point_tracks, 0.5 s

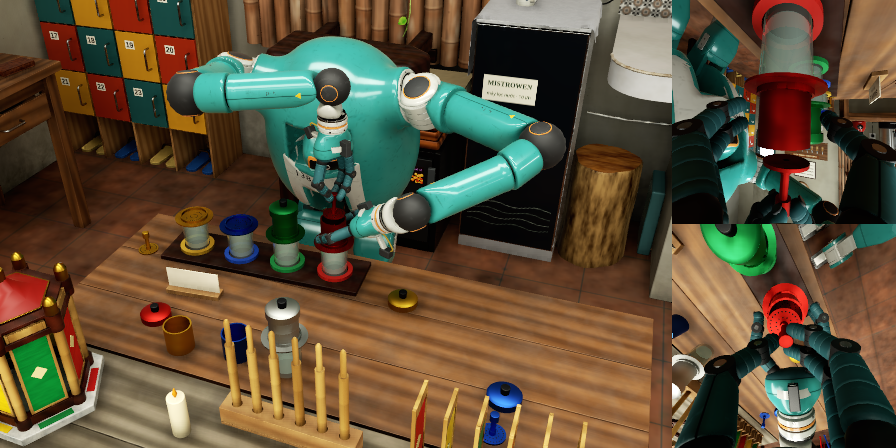R -5 -64 1474, 2 84 54, 73 -38 57, 4, tips 0 -12 145, 12 10 147, -12 6 146. L 2 13 1525, -61 15 78, -69 40 -61, 78, tips 0 48 146, 12 -47 147, -12 -47 147. Base. Camera 1723, -2 -84 -54
0: (331.8, 140.3, 1.409)
1: (328.7, 194.4, 1.467)
2: (336.9, 190.4, 1.481)
3: (0.000, -0.012, 0.145)
4: (0.012, 0.010, 0.147)
5: (-0.012, 0.006, 0.146)
10: (371.8, 220.5, 1.431)
11: (320.0, 238.4, 1.495)
12: (351.0, 220.0, 1.554)
13: (0.000, 0.048, 0.146)
14: (0.012, -0.047, 0.147)
15: (-0.012, -0.047, 0.147)
base: (0.000, 0.000, 0.000)

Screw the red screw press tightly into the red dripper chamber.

0: (331.0, 141.2, 1.415)
1: (329.0, 194.9, 1.474)
2: (335.9, 191.5, 1.485)
3: (0.000, -0.001, 0.140)
4: (0.012, -0.001, 0.142)
5: (-0.012, -0.001, 0.143)
10: (371.2, 220.0, 1.432)
11: (320.6, 237.0, 1.498)
12: (348.8, 220.6, 1.553)
13: (0.000, 0.043, 0.146)
14: (0.012, -0.042, 0.147)
15: (-0.012, -0.043, 0.147)
